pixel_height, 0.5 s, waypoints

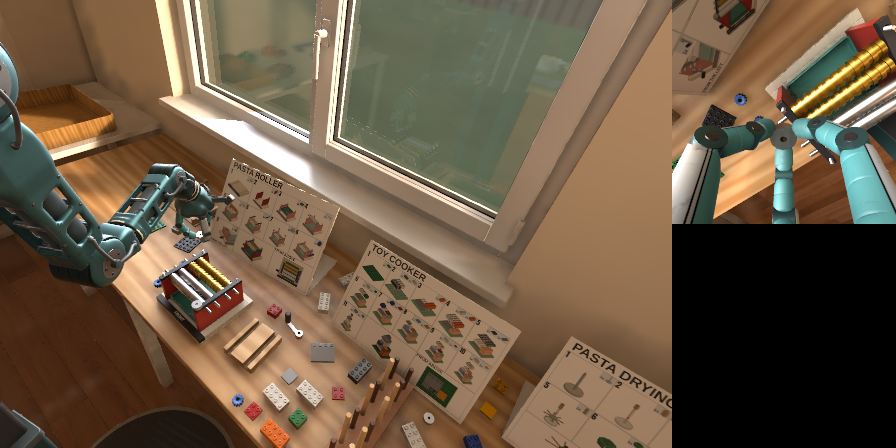R -314 729 774, 0 100 1, -35 1 -94, 20, tips 0 -18 152, 15 9 152, -16 9 152. Base. Camera 918, 6 64 76, 99 -10 0

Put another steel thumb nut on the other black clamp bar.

R201241160500500500485t500509496i487492493m513493494 B500500500
